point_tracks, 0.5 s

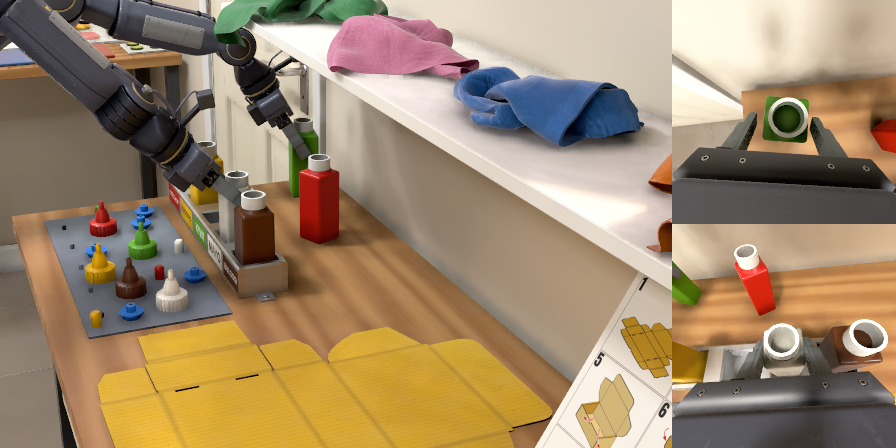R -154 -44 1611, 67 54 51, 38 35 -86, 49. L -67 -146 1919, 50 76 41, 19 36 -91, 72. Base. Camera 678, 0 -93 -37
0: (178.4, 150.3, 1.550)
1: (229.5, 187.6, 1.641)
2: (242.7, 201.9, 1.582)
10: (264.4, 91.2, 1.870)
11: (302.7, 151.5, 1.877)
12: (294.8, 136.9, 1.961)
base: (0.000, 0.000, 0.000)

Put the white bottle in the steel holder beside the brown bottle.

0: (178.4, 153.5, 1.551)
1: (227.7, 189.0, 1.650)
2: (244.1, 207.0, 1.576)
10: (274.2, 93.3, 1.873)
11: (311.4, 151.2, 1.892)
12: (305.4, 140.4, 1.953)
